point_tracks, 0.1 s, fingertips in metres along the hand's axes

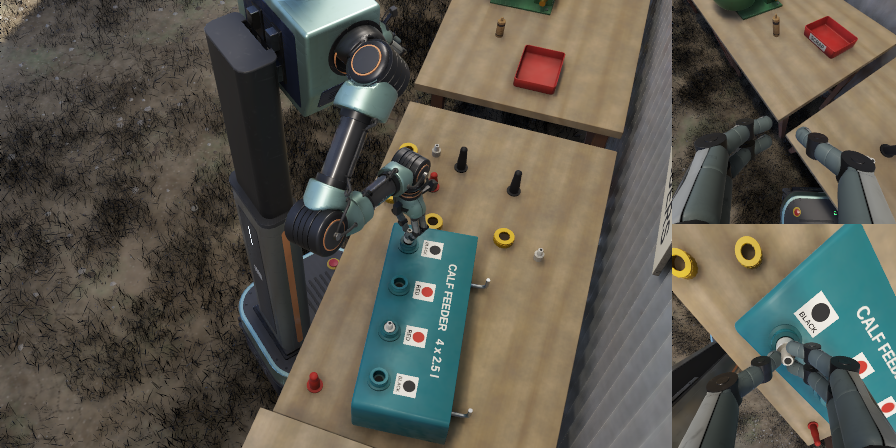R 179 13 1821, 7 60 80, 64 59 -49, 3, tips 0 -10 145, 12 11 146, -12 10 146. L 183 -518 2157, 57 16 80, 53 68 -51, 25, tips 0 22 146, 12 -21 146, -12 -21 147. Base. Camera 1685, -3 -58 -81
0: (408.2, 198.1, 1.725)
1: (404.3, 225.6, 1.826)
2: (410.8, 231.2, 1.815)
3 thumb: (0.000, -0.010, 0.145)
4 index: (0.012, 0.011, 0.146)
5 middle: (-0.012, 0.010, 0.146)
10: (376.1, 30.8, 2.060)
11: (402.1, 50.5, 2.145)
12: (393.2, 41.8, 2.168)
13 thumb: (0.000, 0.022, 0.146)
14 index: (0.012, -0.021, 0.146)
15 middle: (-0.012, -0.021, 0.147)
base: (0.000, 0.000, 0.000)

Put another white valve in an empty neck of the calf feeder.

0: (407.8, 201.5, 1.735)
1: (404.4, 229.1, 1.836)
2: (410.0, 233.8, 1.826)
3 thumb: (0.000, 0.000, 0.141)
4 index: (0.012, 0.003, 0.144)
5 middle: (-0.012, 0.002, 0.143)
10: (376.2, 30.8, 2.060)
11: (402.2, 50.5, 2.145)
12: (393.3, 41.9, 2.168)
